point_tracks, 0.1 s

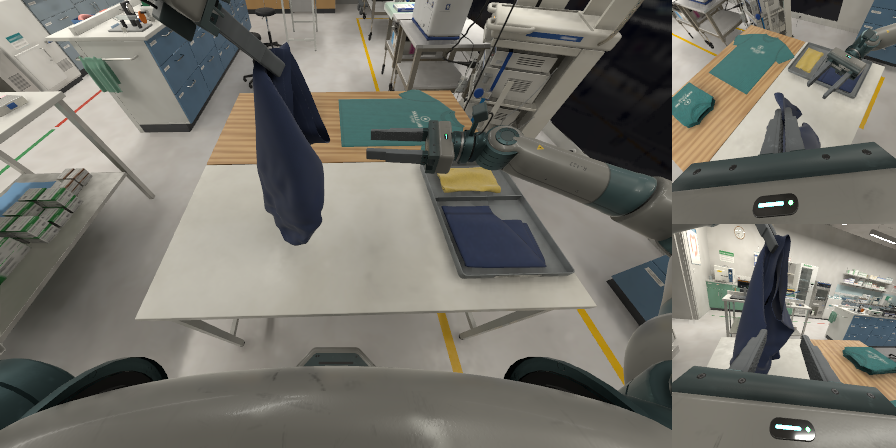R 89 -188 526, -97 -12 22, 23 -80 55, 63. L -108 -275 387, 53 3 85, 66 62 -43, 5. Base. Head 0 54. Camera 1534, 0 -58 -82
0: (426.9, 144.9, 0.499)
1: (370.4, 154.1, 0.504)
2: (375.1, 132.6, 0.549)
10: (200.2, 3.8, 0.285)
11: (276.4, 66.0, 0.381)
12: (268.6, 61.5, 0.392)
base: (0.000, 0.000, 0.000)
head: (0.000, 0.951)

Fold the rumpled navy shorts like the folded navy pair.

0: (422.5, 148.4, 0.506)
1: (366.7, 152.8, 0.501)
2: (372.5, 131.2, 0.549)
10: (201.1, 4.4, 0.282)
11: (275.5, 65.5, 0.382)
12: (268.8, 62.1, 0.390)
